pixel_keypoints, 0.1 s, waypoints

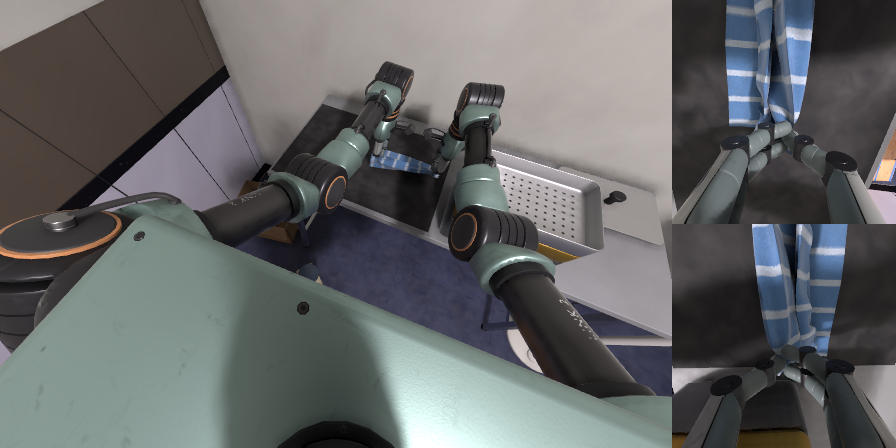R 318 -173 703, 2 40 92, 37 -86 37, 0, tips 0 -6 145, 12 6 146, -12 7 146. L 140 -234 734, 2 40 92, -37 86 -36, 0, tips 0 7 146, 12 0 146, -12 -3 146. Base. Camera 1426, 0 -45 -89

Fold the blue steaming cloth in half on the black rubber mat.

R617376502599421502600414502t500527482i500480489m500478489 L548348502540396501542389501t500470481i500520487m500520488 B501500500
